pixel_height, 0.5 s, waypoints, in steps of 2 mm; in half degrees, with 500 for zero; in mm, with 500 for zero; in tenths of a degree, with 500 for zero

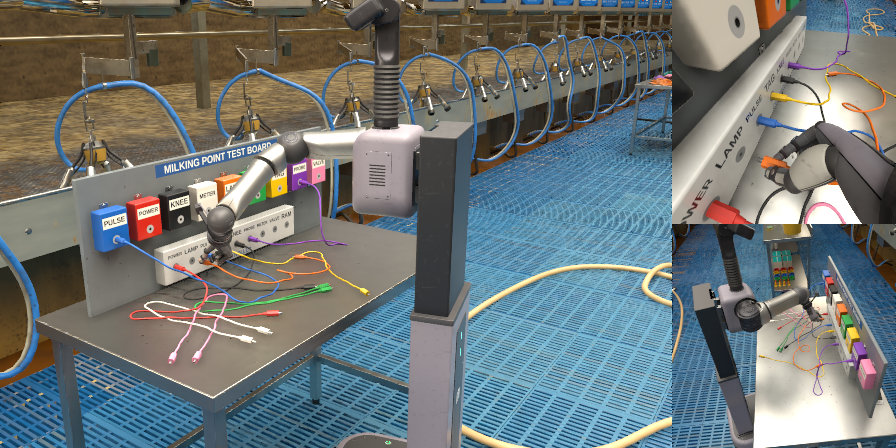R -363 651 1747, -68 71 20, 60 38 70, 4, tips 13 27 104, 13 48 106, 5 38 53, -8 36 47. Base. Camera 1530, 0 30 95, 100 0 0

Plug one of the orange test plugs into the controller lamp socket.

R200260438498496503496t503513496i502488495r500499500 B500500500
